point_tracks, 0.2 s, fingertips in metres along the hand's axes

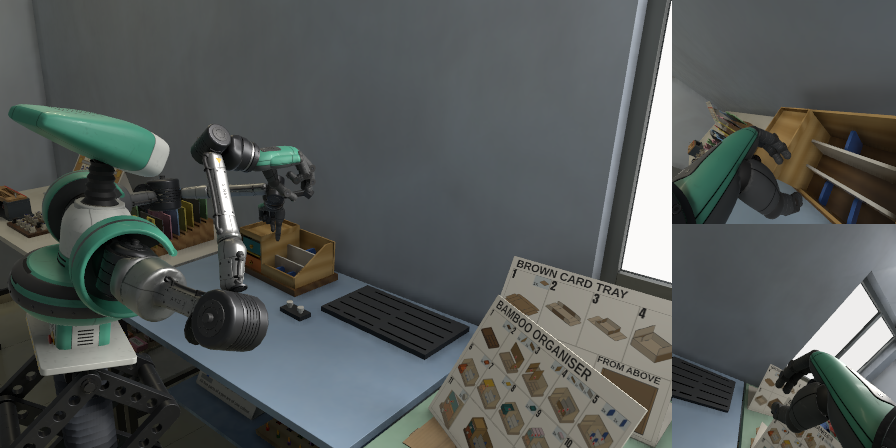R -77 -69 1243, 42 74 53, 74 -61 27, 18, tips 15 30 124, 24 63 125, 7 63 125, -10 41 66, -21 39 59. L -190 24 1931, -5 89 45, 19 45 -87, 46, tips 15 -11 125, 24 -73 126, 6 -73 125, -10 -40 66, -21 -39 59. Base. Camera 1605, 1 -94 -33
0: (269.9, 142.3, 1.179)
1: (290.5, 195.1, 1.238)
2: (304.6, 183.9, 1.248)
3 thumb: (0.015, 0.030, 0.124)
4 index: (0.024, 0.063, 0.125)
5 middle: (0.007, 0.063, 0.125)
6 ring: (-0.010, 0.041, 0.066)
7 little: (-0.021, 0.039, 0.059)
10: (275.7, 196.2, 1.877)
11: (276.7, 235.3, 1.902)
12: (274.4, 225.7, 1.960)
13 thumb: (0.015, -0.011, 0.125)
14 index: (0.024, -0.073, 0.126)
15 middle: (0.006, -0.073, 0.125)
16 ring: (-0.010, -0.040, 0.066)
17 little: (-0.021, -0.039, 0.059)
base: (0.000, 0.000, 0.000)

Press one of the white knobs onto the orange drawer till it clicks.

0: (269.9, 142.3, 1.179)
1: (290.5, 195.1, 1.238)
2: (304.7, 183.9, 1.248)
3 thumb: (0.015, 0.031, 0.124)
10: (281.0, 205.8, 1.825)
11: (277.5, 244.6, 1.856)
12: (280.5, 236.2, 1.904)
13 thumb: (0.015, -0.022, 0.125)
14 index: (0.024, -0.071, 0.126)
15 middle: (0.006, -0.070, 0.125)
